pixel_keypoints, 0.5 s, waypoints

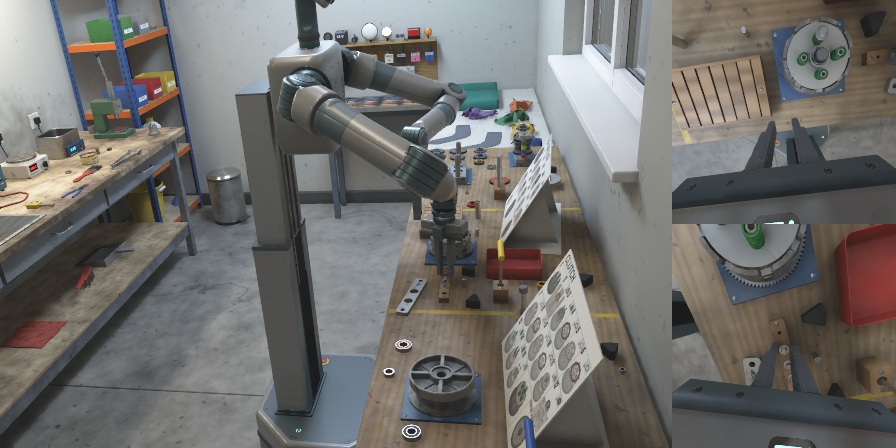R 323 139 1911, 9 91 40, 82 16 -55, 23. L 269 -34 2135, 9 92 39, -20 40 -89, 29. Base. Camera 953, -10 -91 -40

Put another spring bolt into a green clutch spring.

R607513500604566496610569503 B500500500
